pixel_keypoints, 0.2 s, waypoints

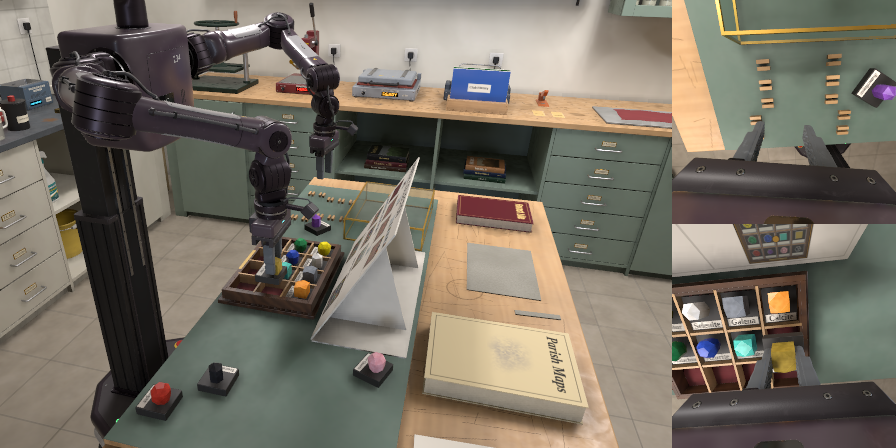R -135 87 1077, -2 90 45, -25 43 -87, 27. L -36 -161 1537, -2 89 45, -39 41 -83, 50. Base. Camera 673, 2 -89 -45

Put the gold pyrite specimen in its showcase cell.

R435490506439560495436567517 L488365500483427500492416500 B500500500
